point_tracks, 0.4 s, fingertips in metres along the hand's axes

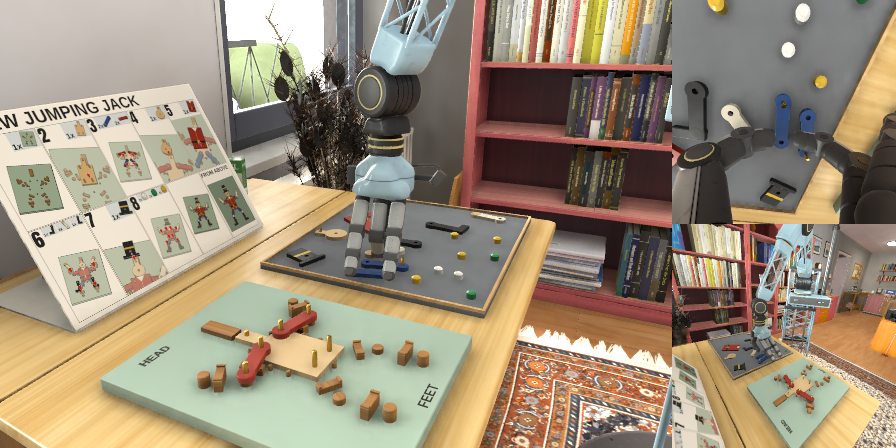R 83 49 952, 0 95 30, -25 29 -92, 18, tips 0 -22 158, 30 123 159, 0 20 160, -30 125 157. Base. Camera 421, -1 -94 -35
0: (383.6, 184.6, 0.916)
1: (383.5, 246.7, 0.969)
2: (379.8, 253.9, 0.934)
3 thumb: (0.000, -0.022, 0.158)
4 index: (0.030, 0.123, 0.159)
5 middle: (0.000, 0.020, 0.160)
6 ring: (-0.030, 0.125, 0.157)
base: (0.000, 0.000, 0.000)

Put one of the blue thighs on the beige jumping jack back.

0: (383.8, 191.7, 0.921)
1: (383.7, 253.1, 0.974)
2: (380.1, 260.6, 0.939)
4 index: (0.030, 0.124, 0.157)
